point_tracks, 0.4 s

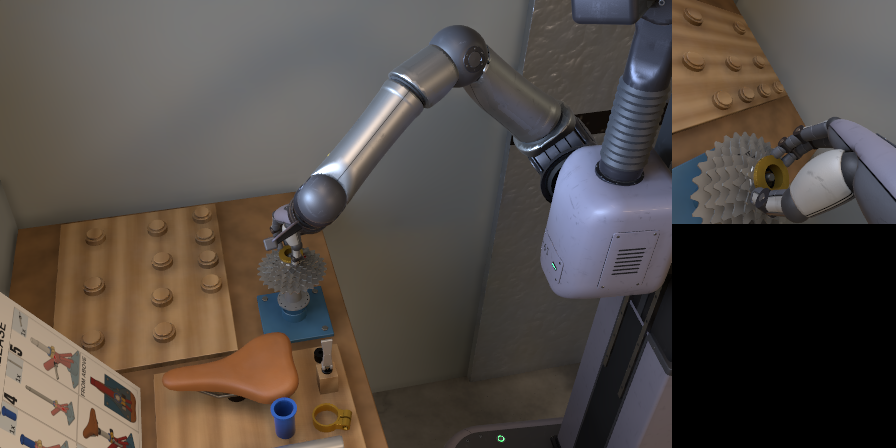R -76 45 1297, 0 76 66, -47 -58 67, 33, tips 14 16 105, 20 60 105, 5 63 105, -8 36 47. Base. Camera 1044, -1 -76 -65
0: (285.5, 193.4, 1.219)
1: (295.6, 259.9, 1.280)
2: (281.8, 240.6, 1.315)
3: (0.014, 0.016, 0.105)
4: (0.020, 0.060, 0.105)
5: (0.005, 0.063, 0.105)
6: (-0.008, 0.036, 0.047)
base: (0.000, 0.000, 0.000)

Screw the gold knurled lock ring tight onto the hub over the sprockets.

0: (286.0, 194.3, 1.218)
1: (289.8, 262.5, 1.277)
2: (289.6, 239.2, 1.319)
3: (0.015, 0.014, 0.105)
4: (0.020, 0.063, 0.105)
5: (0.006, 0.066, 0.105)
